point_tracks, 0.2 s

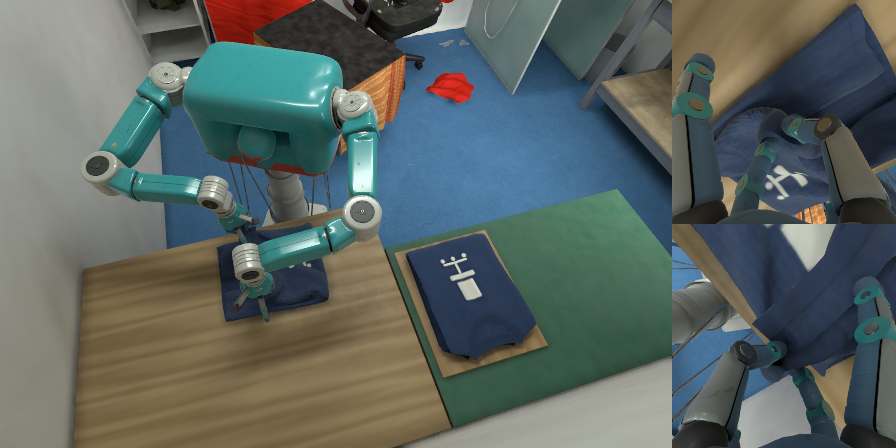R -285 17 1166, 15 45 88, -92 40 -5, 0, tips 0 -6 122, 76 0 122, 0 8 121, -75 0 122. L -212 198 1073, -3 51 86, -95 25 -18, 0, tips 0 6 121, 75 0 122, 0 -7 122, -84 0 118. Base. Camera 1132, 0 -50 -86
0: (226.8, 209.5, 1.061)
1: (245.4, 227.1, 1.167)
2: (239.4, 229.7, 1.166)
3: (0.000, -0.006, 0.122)
4: (0.076, 0.000, 0.122)
5: (0.000, 0.008, 0.121)
6: (-0.075, 0.000, 0.122)
10: (253.4, 276.4, 0.970)
11: (256.6, 293.7, 1.071)
12: (263.6, 291.8, 1.075)
13: (0.000, 0.006, 0.121)
14: (0.075, 0.000, 0.122)
15: (0.000, -0.007, 0.122)
16: (-0.084, 0.000, 0.118)
base: (0.000, 0.000, 0.000)

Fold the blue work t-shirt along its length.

0: (223.3, 213.6, 1.074)
1: (241.7, 230.7, 1.180)
2: (235.8, 233.2, 1.179)
3: (0.000, 0.024, 0.095)
5: (0.000, -0.028, 0.084)
10: (246.6, 279.9, 0.979)
11: (252.8, 296.4, 1.082)
12: (259.7, 294.3, 1.084)
13: (0.000, -0.020, 0.098)
15: (0.000, 0.031, 0.081)
16: (-0.085, 0.000, 0.118)
